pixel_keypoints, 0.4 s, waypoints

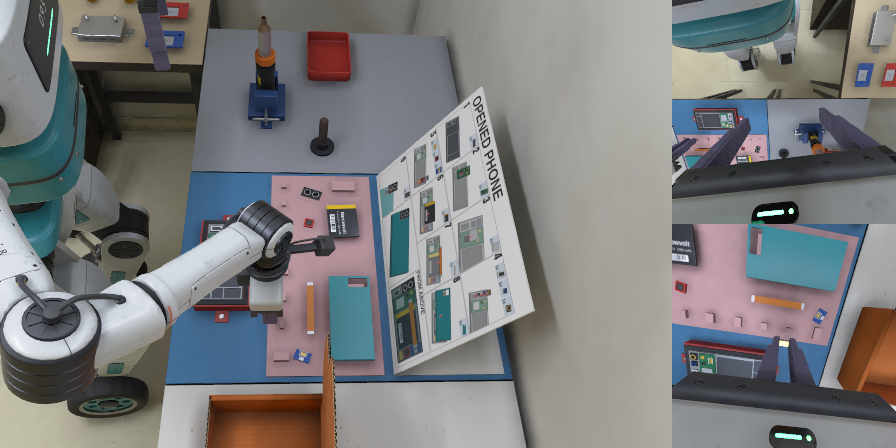R -111 146 1003, -6 54 84, 4 84 -54, 17. L -298 -322 1010, -7 54 84, -17 -83 52, 128. Base. Camera 981, 7 -54 -84

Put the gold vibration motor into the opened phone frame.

R378546507387586504386610508 L311132500 B500500500
